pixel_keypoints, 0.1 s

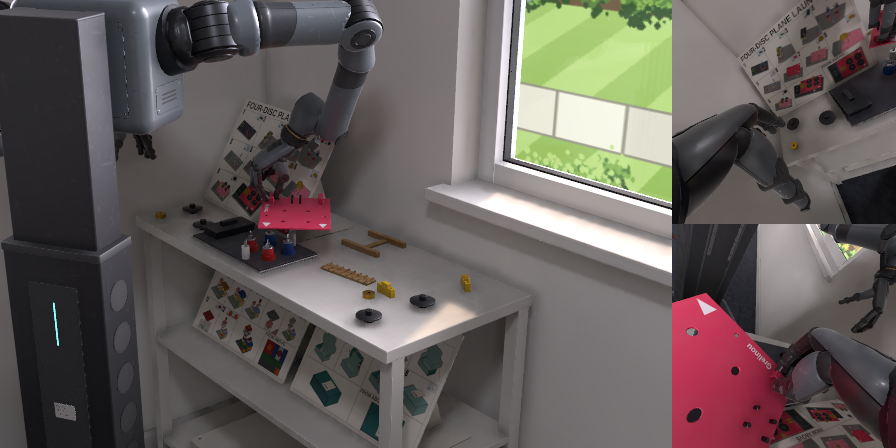R -152 -70 2273, 3 88 48, -99 8 -9, 6, tips 18 35 124, 24 58 125, 6 56 124, -14 43 56. L -497 -158 2341, 0 94 34, -63 26 -73, 96, tips 17 13 122, 29 -106 123, 6 -107 125, -18 -107 121. Base. Camera 849, 0 -94 -34

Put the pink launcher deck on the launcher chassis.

R414386497419455498412457496t504534483i499483493m500484492r500500500 L292329500t500500500i500500500m500500500r500500500 B500500500
